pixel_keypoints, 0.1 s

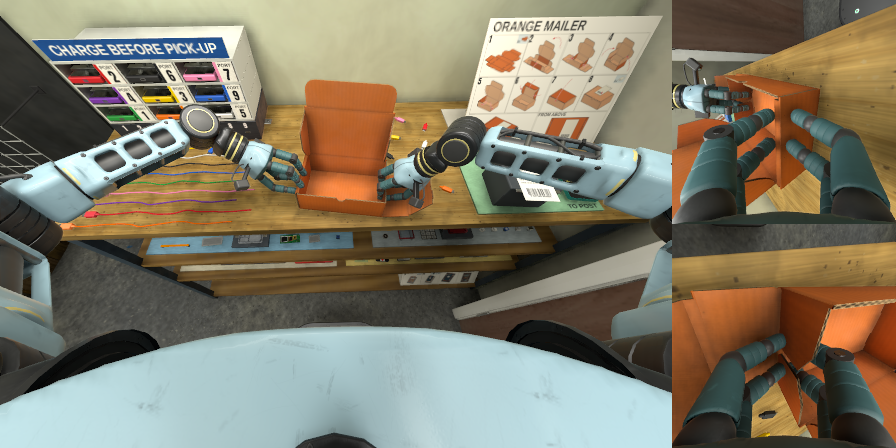R 128 -87 591, -42 27 87, -90 -25 -36, 0, tips 18 -5 130, 19 9 131, -19 8 131, -19 -5 129. L -97 -105 556, 78 38 50, -62 31 72, 16, tips 19 15 130, 19 -17 131, -19 -17 131, -19 10 128. Base. Camera 1351, 0 -48 -88

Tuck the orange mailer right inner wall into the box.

R580419510551453508544450508t501517490i500468478m500468478r500524485 L415389463453436499467426482t500509501i500493500m500493500r500514503 B500500500
